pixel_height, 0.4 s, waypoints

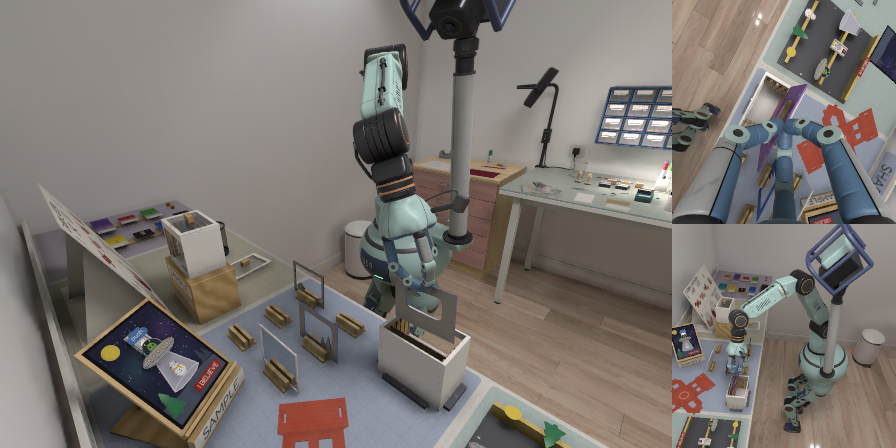R 138 319 473, 27 92 -28, -71 -1 -70, 0, tips 0 -9 147, 6 4 145, -5 4 146. Base. Camera 534, -1 40 92, 100 3 0

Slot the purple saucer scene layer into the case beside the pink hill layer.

R421288202499498496500t500511494i489493493m511492492 B500500500
